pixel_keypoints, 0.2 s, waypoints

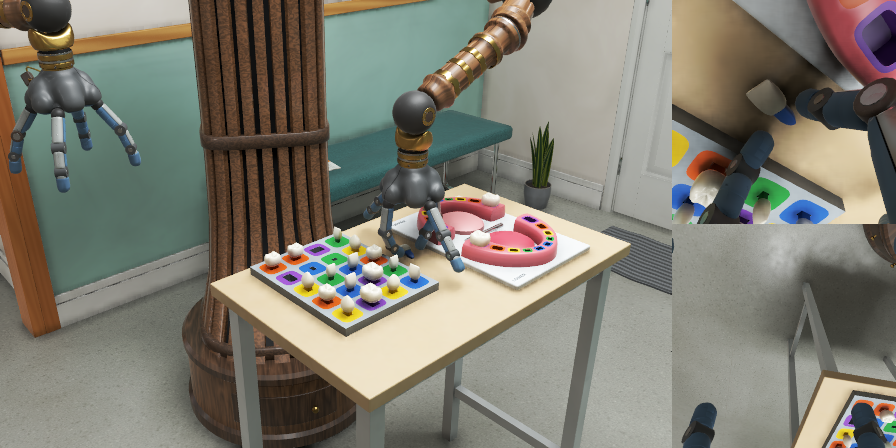R -496 -119 1326, 2 90 43, 99 -7 11, 195, tips 0 -110 179, 109 0 179, 0 109 179, -109 0 179. L 152 45 1432, 2 90 43, 84 -25 49, 32, tips 0 26 179, 146 0 158, 0 -26 179, -146 0 158. Base. Camera 689, -2 -90 -43

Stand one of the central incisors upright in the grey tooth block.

R229314500182411500298400500 L571448508578524504560532508t500500500i500500500m500500500r500500500 B500500500
